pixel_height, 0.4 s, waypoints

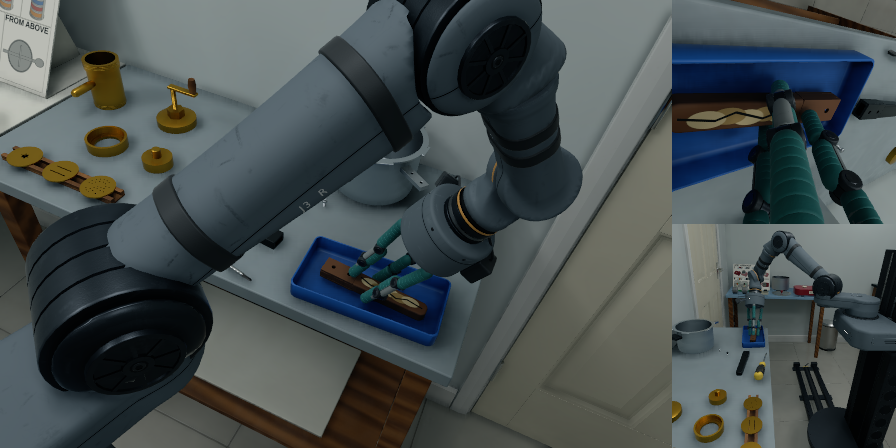R 106 558 465, -43 88 22, -78 -24 -57, 32. Base. Camera 592, 7 69 72, 99 -10 0

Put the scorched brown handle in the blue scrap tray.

R368283027500500499490
